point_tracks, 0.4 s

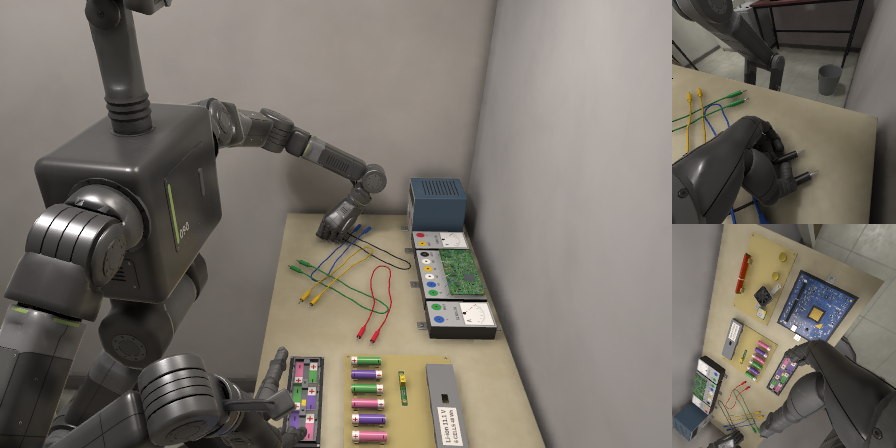R -64 236 732, 33 -22 92, 16 97 17, 96, tips 15 -12 123, 21 106 124, 4 106 125, -13 107 122, -28 104 102. L -20 29 1554, -21 58 79, 69 -48 54, 9, tips 17 -30 106, 18 -64 108, 6 -43 74, -10 -41 66, -22 -39 59. Base. Camera 835, 1 -85 -52
0: (245.8, 446.9, 0.622)
1: (280.6, 355.1, 0.722)
2: (295.8, 432.5, 0.742)
3: (0.015, -0.012, 0.123)
4: (0.021, 0.106, 0.124)
5: (0.004, 0.106, 0.125)
6: (-0.013, 0.107, 0.122)
7: (-0.028, 0.104, 0.102)
10: (336.8, 208.3, 1.460)
11: (331.5, 230.5, 1.562)
12: (324.7, 235.3, 1.546)
13: (0.017, -0.030, 0.106)
14: (0.018, -0.064, 0.108)
15: (0.006, -0.043, 0.074)
16: (-0.010, -0.041, 0.066)
17: (-0.022, -0.039, 0.059)
base: (0.000, 0.000, 0.000)

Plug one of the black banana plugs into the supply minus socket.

0: (245.9, 446.7, 0.622)
1: (280.8, 355.0, 0.722)
2: (295.9, 432.4, 0.742)
10: (336.9, 208.4, 1.460)
11: (330.6, 231.3, 1.560)
12: (325.8, 234.7, 1.549)
13: (0.018, -0.035, 0.106)
14: (0.019, -0.055, 0.108)
15: (0.006, -0.044, 0.074)
17: (-0.021, -0.039, 0.059)
